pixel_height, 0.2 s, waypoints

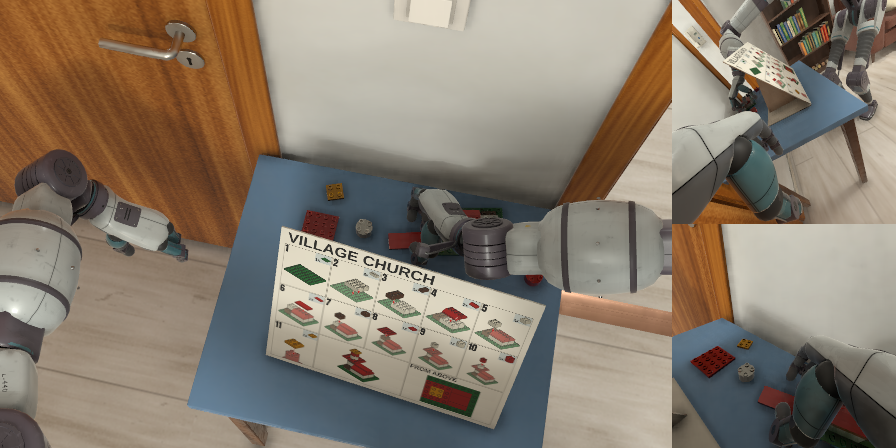R 108 1419 558, -36 93 -5, -4 4 100, 24, tips 24 28 133, 24 91 136, 8 55 92. L -355 1354 503, 0 100 0, -99 0 13, 50, tips 21 -10 153, 21 -106 155, 9 -54 93. Base. Camera 1449, -2 93 38, 100 2 0

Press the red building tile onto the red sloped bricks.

R408238010500499500502t500498500i500499499m500499500 L154251096500500500501t500500500i500500500m500500499 B500500500
